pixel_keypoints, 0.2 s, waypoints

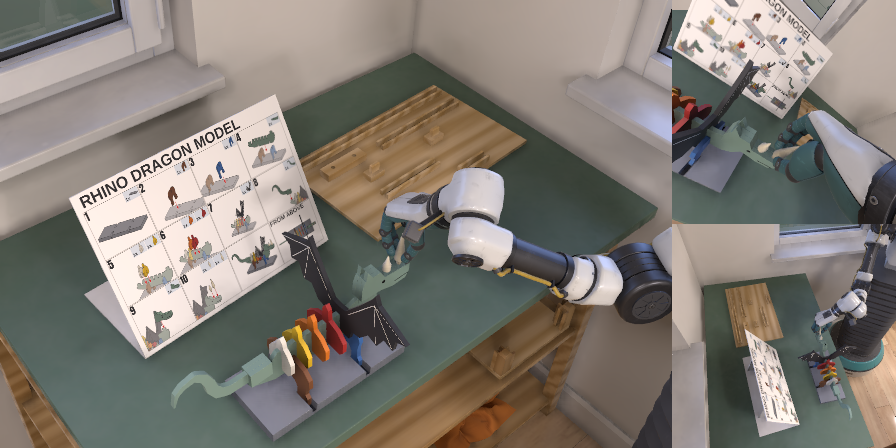R 105 44 1361, -7 70 71, -64 -58 51, 10, tips 15 34 124, 24 58 125, 7 61 126, -10 41 63, -22 39 57. Base. Camera 1152, 3 -72 -70

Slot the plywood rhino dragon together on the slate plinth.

R573462502567546503559536500t500504499i500498499m500498499r500500500l500500501 B501500500
